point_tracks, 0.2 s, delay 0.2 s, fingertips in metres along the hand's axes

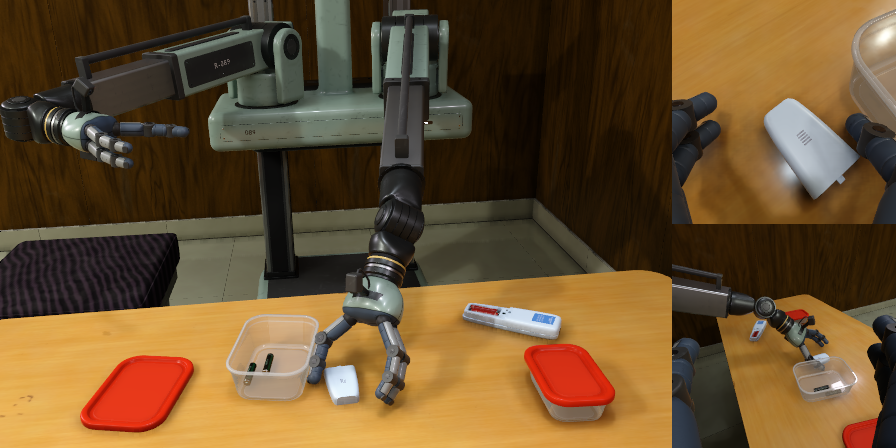R -278 -124 969, 94 19 -27, -33 35 -88, 126, tips 0 -75 146, 12 74 147, -12 74 147. L 18 213 862, -31 87 -37, -83 -6 56, 97, tips 0 57 145, 12 -58 146, -12 -58 146. Camera 536, -4 -93 -37
0: (86.1, 129.6, 1.002)
1: (178.1, 130.7, 1.033)
2: (122.2, 154.0, 0.905)
3 thumb: (0.000, -0.075, 0.146)
4 index: (0.012, 0.074, 0.147)
5 middle: (-0.012, 0.074, 0.147)
10: (374.1, 299.0, 0.907)
11: (313.5, 372.4, 0.895)
12: (386.0, 389.4, 0.829)
13 thumb: (0.000, 0.057, 0.145)
14 index: (0.012, -0.058, 0.146)
15 middle: (-0.012, -0.058, 0.146)

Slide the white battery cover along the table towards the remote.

0: (85.9, 129.9, 1.001)
1: (178.0, 131.0, 1.033)
2: (122.0, 154.4, 0.905)
10: (372.2, 296.8, 0.907)
11: (320.7, 372.7, 0.888)
12: (375.6, 384.6, 0.838)
13 thumb: (0.000, 0.045, 0.145)
14 index: (0.012, -0.039, 0.146)
15 middle: (-0.012, -0.039, 0.146)
